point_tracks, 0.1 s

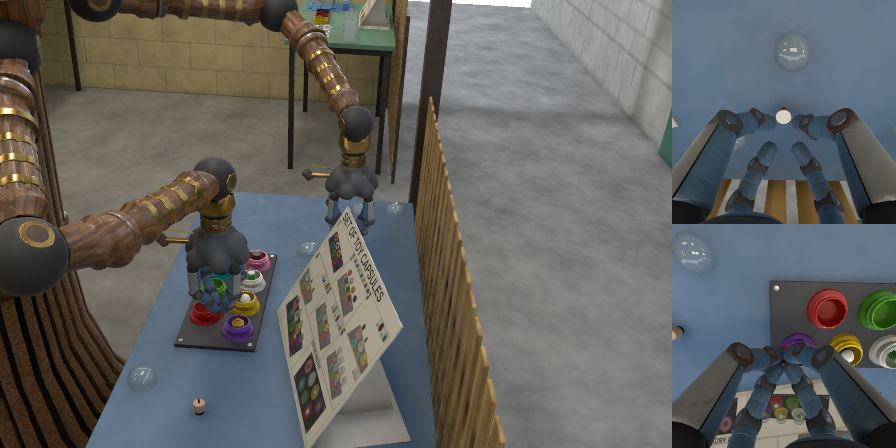R -239 162 1429, -4 87 48, 73 -30 62, 6, tips 0 -13 179, 12 0 179, 0 13 179, -13 0 179. L 33 12 1756, -5 87 48, -69 -38 62, 34, tips 0 27 179, 27 0 179, 0 -27 179, -28 0 179. Base. Camera 950, 5 -87 -49
0: (216.5, 251.7, 1.371)
1: (213.3, 304.0, 1.421)
2: (224.0, 299.2, 1.437)
3: (0.000, -0.013, 0.179)
4: (0.012, 0.000, 0.179)
5: (0.000, 0.013, 0.179)
6: (-0.013, 0.000, 0.179)
10: (350.7, 184.8, 1.698)
11: (340.5, 223.5, 1.773)
12: (355.5, 231.8, 1.739)
13: (0.000, 0.027, 0.179)
14: (0.027, 0.000, 0.179)
15: (0.000, -0.027, 0.179)
16: (-0.028, 0.000, 0.179)
base: (0.000, 0.000, 0.000)

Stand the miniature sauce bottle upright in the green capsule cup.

0: (214.4, 238.2, 1.418)
1: (212.6, 288.7, 1.470)
2: (220.4, 285.3, 1.483)
3: (0.000, -0.008, 0.176)
4: (0.004, 0.000, 0.175)
5: (0.000, 0.006, 0.175)
6: (-0.005, 0.000, 0.175)
10: (350.6, 184.9, 1.698)
11: (340.5, 223.5, 1.773)
12: (355.5, 231.8, 1.740)
14: (0.027, 0.000, 0.178)
15: (0.001, -0.027, 0.179)
